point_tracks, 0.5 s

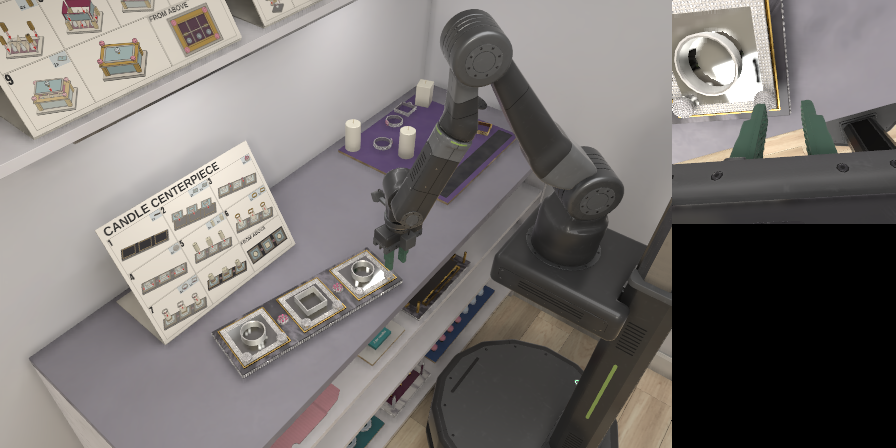R 144 89 1431, 1 73 68, 80 -41 43, 31. Base. Camera 1107, -1 -73 -68
0: (397.9, 223.5, 1.348)
1: (386.6, 264.4, 1.420)
2: (402.6, 255.1, 1.441)
base: (0.000, 0.000, 0.000)

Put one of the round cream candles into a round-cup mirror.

0: (395.0, 206.4, 1.360)
1: (378.3, 251.0, 1.424)
2: (405.2, 235.8, 1.461)
